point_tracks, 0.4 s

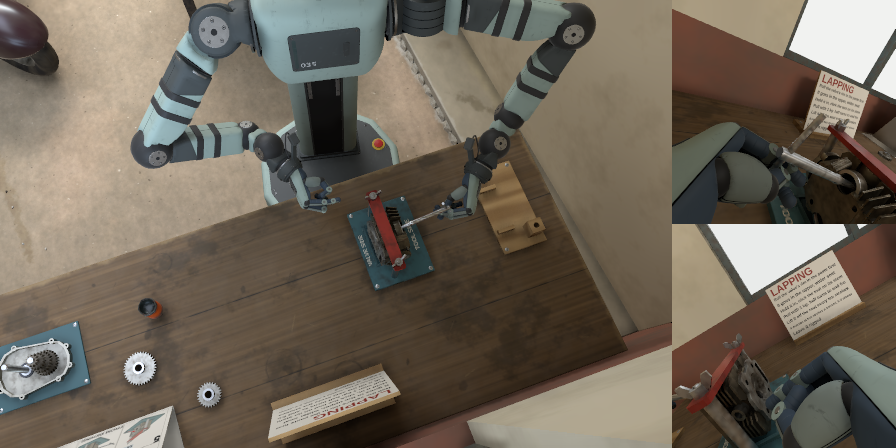R 1 -56 1315, 98 19 9, -16 94 -29, 0, tips 17 37 67, 15 40 104, 5 37 62, -8 34 55. L 229 -25 1288, -89 40 21, -33 -90 29, 0, tips 12 -52 97, 18 -35 102, 4 -26 95, -9 -37 46. Base. Camera 1335, -2 -31 -95
0: (283.9, 188.0, 1.304)
1: (336.0, 194.4, 1.318)
2: (334.6, 202.5, 1.312)
3: (0.017, 0.037, 0.067)
4: (0.015, 0.040, 0.104)
5: (0.005, 0.037, 0.062)
6: (-0.008, 0.034, 0.055)
10: (487.1, 189.9, 1.262)
11: (434.9, 207.8, 1.291)
12: (438.2, 215.7, 1.285)
13: (0.012, -0.052, 0.097)
14: (0.018, -0.035, 0.102)
15: (0.004, -0.026, 0.095)
16: (-0.009, -0.037, 0.046)
base: (0.000, 0.000, 0.000)

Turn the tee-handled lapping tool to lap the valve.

0: (284.4, 187.7, 1.304)
1: (336.5, 194.1, 1.318)
2: (335.1, 202.2, 1.312)
3: (0.018, 0.037, 0.068)
10: (487.6, 185.6, 1.261)
11: (435.3, 204.0, 1.281)
12: (438.5, 210.8, 1.290)
13: (0.019, -0.072, 0.082)
14: (0.014, -0.022, 0.094)
15: (0.003, -0.023, 0.094)
16: (-0.009, -0.036, 0.047)
